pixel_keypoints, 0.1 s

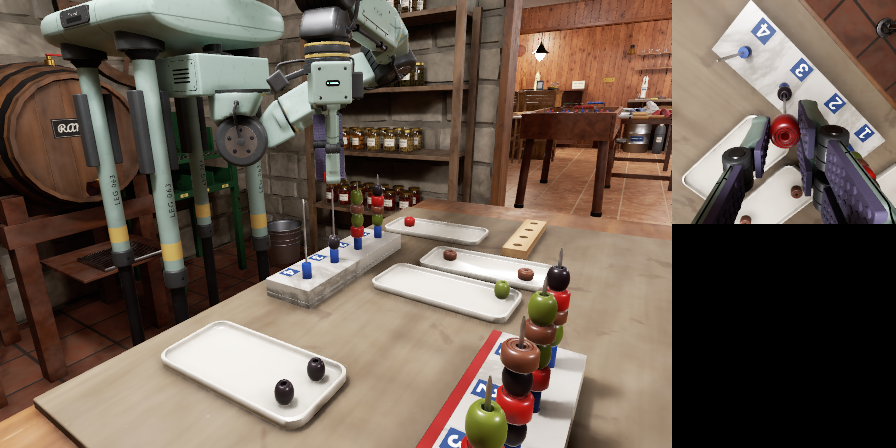R -7 -81 622, 3 96 29, -16 -28 95, 21. Base. Camera 291, -3 -96 -29

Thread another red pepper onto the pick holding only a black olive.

R491302505496431508493424501
